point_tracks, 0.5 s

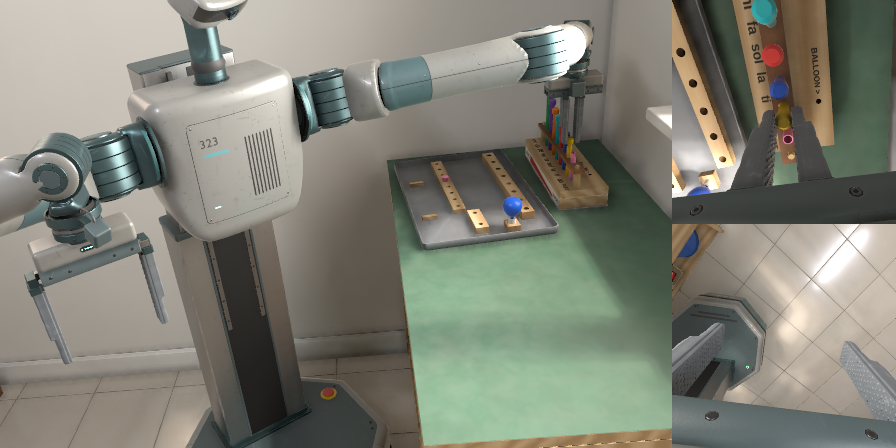R -316 154 940, 11 87 48, -84 34 -42, 128. L 597 -220 1680, 12 87 47, 99 -10 -7, 18. Base. Camera 833, -12 -87 -48
0: (89.1, 260.2, 0.882)
1: (163.0, 311.0, 0.970)
2: (60.8, 353.1, 0.909)
10: (571.7, 91.3, 1.623)
11: (576.7, 136.1, 1.679)
12: (561.7, 137.6, 1.681)
base: (0.000, 0.000, 0.000)

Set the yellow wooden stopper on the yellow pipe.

0: (88.7, 260.4, 0.882)
1: (162.7, 311.1, 0.970)
2: (60.4, 353.3, 0.909)
10: (571.5, 94.7, 1.627)
11: (572.9, 139.5, 1.684)
12: (565.0, 140.4, 1.685)
